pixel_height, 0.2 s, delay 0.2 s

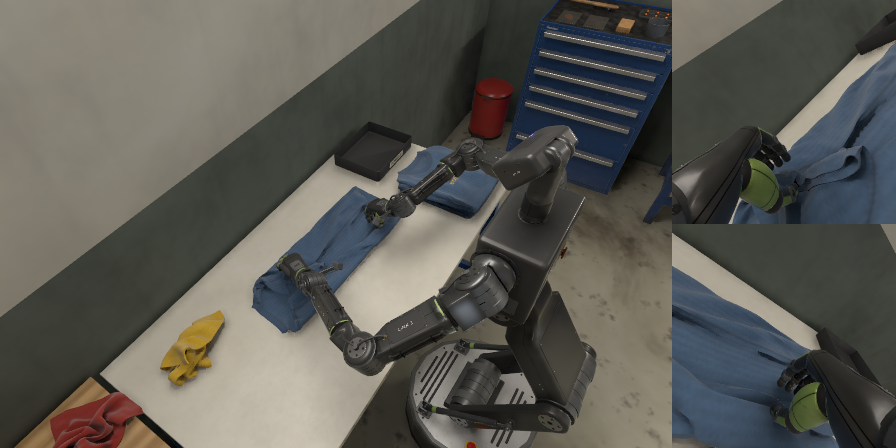R 72 1255 1185, -8 99 12, -61 -15 78, 25, tips 15 28 124, 21 67 125, 4 68 125, -12 68 122, -28 70 109. L -210 1238 959, -23 91 35, 49 42 -76, 31, tips 15 -23 124, 21 -69 126, 4 -70 126, -12 -70 122, -28 -71 109. Base. Camera 1294, -4 73 69, 100 6 0

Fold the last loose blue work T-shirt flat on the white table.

R373222031499500500491t500504499i500495500m500494500r500494500l500494500 L291267054500500500489t500494500i500506500m500507500r500506500l500506500 B500500500
